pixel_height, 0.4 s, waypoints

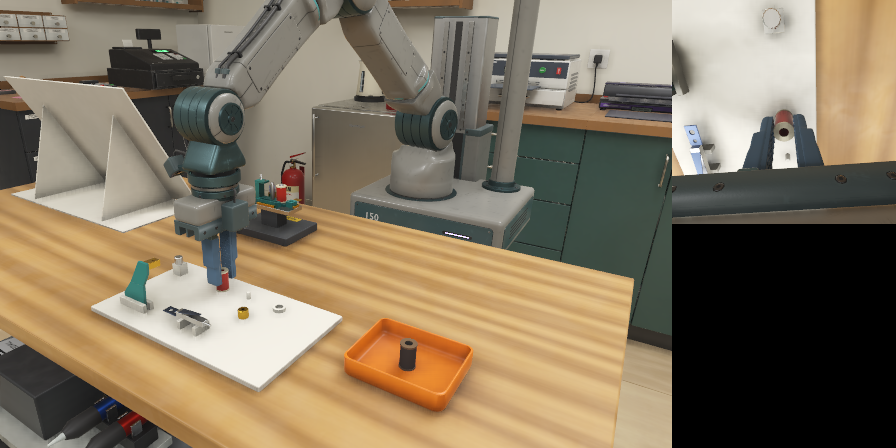R -161 318 629, 0 100 0, 54 0 84, 18. Base. Camera 353, 0 36 93, 100 -1 0

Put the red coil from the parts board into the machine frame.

R221257057500500500482 B500500500
